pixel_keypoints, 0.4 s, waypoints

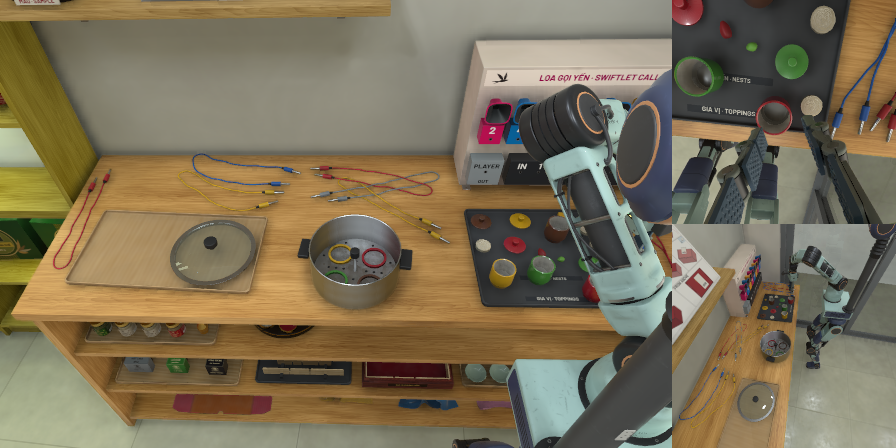R 635 74 1084, 4 67 74, 94 -27 20, 45. Base. Camera 1006, -3 -68 -73

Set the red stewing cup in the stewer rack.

R783535554746593548779575552 B500500500
